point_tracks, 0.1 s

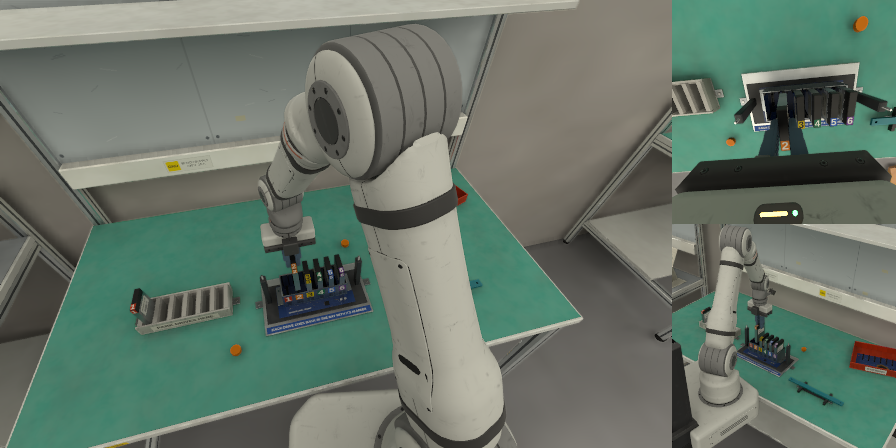R -104 88 751, 0 69 73, 97 -17 16, 13. Base. Camera 775, 0 -68 -73
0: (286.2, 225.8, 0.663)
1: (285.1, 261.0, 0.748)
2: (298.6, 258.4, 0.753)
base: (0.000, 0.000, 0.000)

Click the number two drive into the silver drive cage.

0: (287.3, 231.2, 0.676)
1: (288.5, 264.7, 0.762)
2: (296.6, 263.1, 0.765)
